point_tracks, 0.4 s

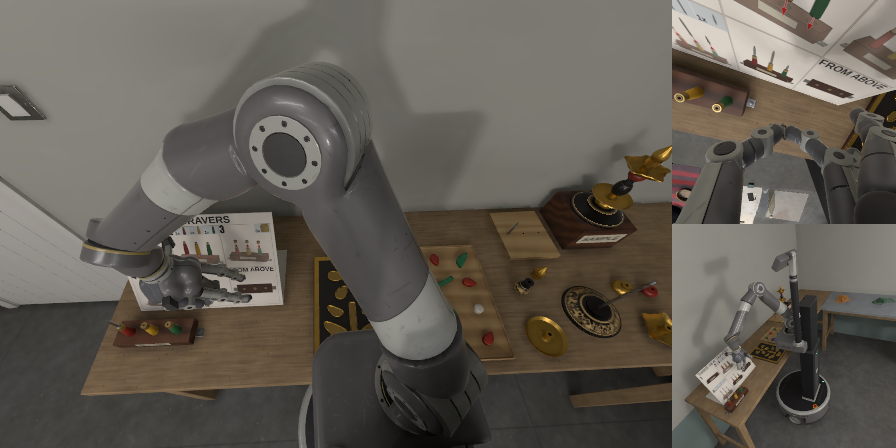R -322 185 679, 9 56 82, 94 -32 12, 1, tips 0 -13 175, 30 94 176, 0 11 177, -30 102 174. Base. Head -6 54. Camera 834, 0 -58 -81
0: (173.9, 280.2, 0.580)
1: (197.4, 301.1, 0.678)
2: (206.0, 298.1, 0.680)
3: (0.000, -0.013, 0.175)
4: (0.030, 0.094, 0.176)
5: (0.000, 0.011, 0.177)
6: (-0.030, 0.102, 0.174)
base: (0.000, 0.000, 0.000)
head: (-0.099, 0.948)

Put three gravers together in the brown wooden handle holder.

0: (121.8, 297.0, 0.577)
1: (152.7, 315.5, 0.675)
2: (161.1, 312.4, 0.678)
3: (0.000, -0.001, 0.170)
5: (0.000, -0.008, 0.169)
6: (-0.030, 0.108, 0.170)
head: (-0.101, 0.947)
